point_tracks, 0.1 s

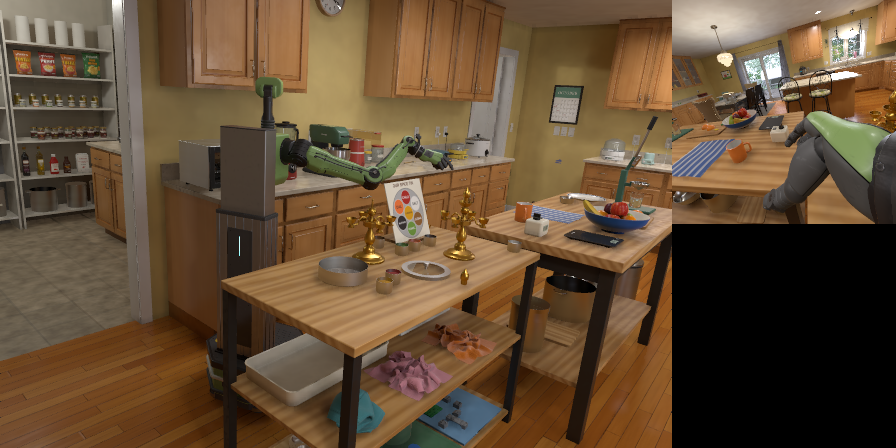R 536 -279 2419, 60 58 56, 63 10 -77, 51, tips 15 2 125, 15 92 125, 6 43 74, -10 40 66. Base. Camera 640, 5 -96 -26
0: (431.4, 150.8, 2.352)
1: (437.5, 166.7, 2.447)
2: (449.0, 166.8, 2.392)
3: (0.015, 0.002, 0.125)
4: (0.015, 0.092, 0.125)
5: (0.006, 0.043, 0.074)
6: (-0.010, 0.040, 0.066)
base: (0.000, 0.000, 0.000)

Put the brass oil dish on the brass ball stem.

0: (427.9, 160.2, 2.374)
1: (433.3, 176.6, 2.467)
2: (444.1, 177.9, 2.410)
3: (0.015, 0.001, 0.124)
6: (-0.010, 0.041, 0.066)
